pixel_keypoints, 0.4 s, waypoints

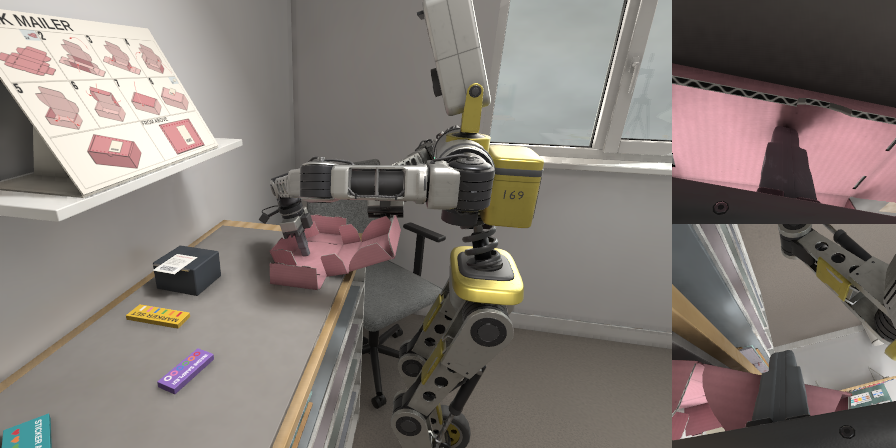R 150 38 1230, -7 92 -39, 99 0 -17, 0. L -90 81 1189, 26 90 36, 23 -42 88, 0. Base. Camera 543, 1 -93 -37

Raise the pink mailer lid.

R531431487526482486533482486 L457491503470541506468548499 B500500500
